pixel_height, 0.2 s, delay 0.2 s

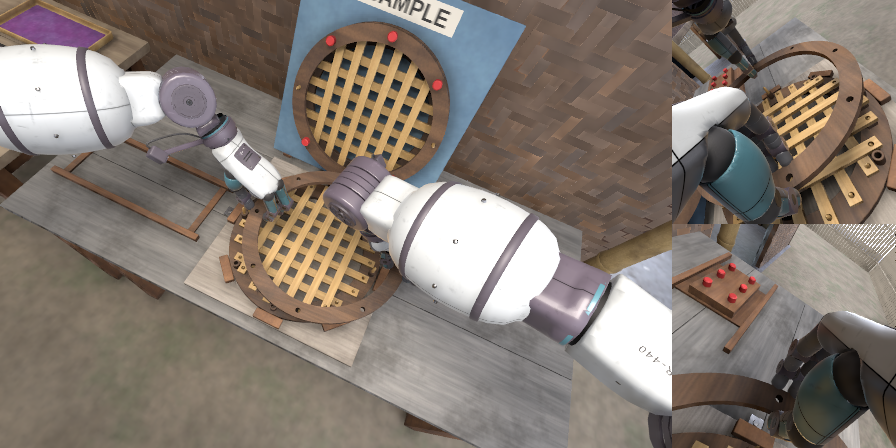R 215 620 243, 5 100 0, 92 -5 -40, 24, tips 22 35 153, 34 80 155, 9 80 154. L -77 621 361, 3 100 -1, -92 4 39, 26, tips 21 -34 153, 29 -80 154, 6 -82 155. Base. Camera 729, 12 87 47, 99 -13 0

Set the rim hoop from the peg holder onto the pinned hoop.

R377262101499506501485t501515496i499493498m500492497 L243198099500505501485t501482495i500510497m500507497 B500500500
